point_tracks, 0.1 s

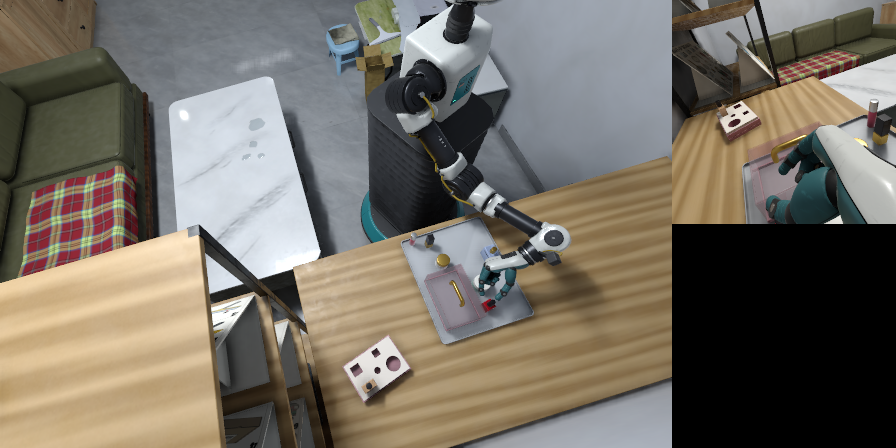R 442 199 984, -18 93 31, -94 -26 23, 15, tips 15 25 124, 15 67 126, 6 43 74, -10 40 66, -21 39 60. Base. Camera 1141, -10 -43 -90
0: (503.3, 254.6, 0.947)
1: (495.9, 294.5, 0.980)
2: (483.0, 290.8, 0.988)
3: (0.015, 0.025, 0.124)
4: (0.015, 0.067, 0.126)
5: (0.006, 0.043, 0.074)
6: (-0.010, 0.040, 0.066)
7: (-0.021, 0.039, 0.060)
base: (0.000, 0.000, 0.000)

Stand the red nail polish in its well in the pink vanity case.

0: (505.9, 256.6, 0.963)
1: (498.6, 295.8, 0.996)
2: (485.8, 292.1, 1.004)
4: (0.015, 0.068, 0.126)
